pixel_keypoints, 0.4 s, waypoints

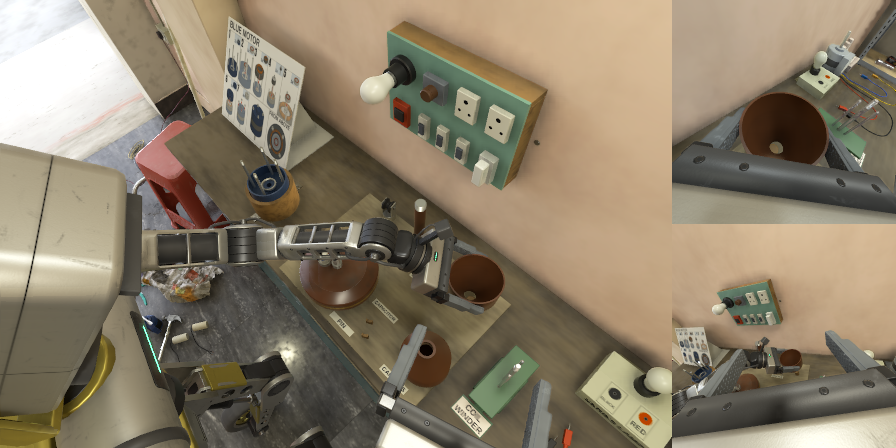R 137 139 394, 48 -62 62, 88 35 -33, 110. L 261 108 743, 90 39 20, -25 83 -49, 96. Base. Camera 1624, -14 -53 -83

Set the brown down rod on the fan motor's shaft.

R586778748569619705662672737 L537525462593605464600524464 B500500500
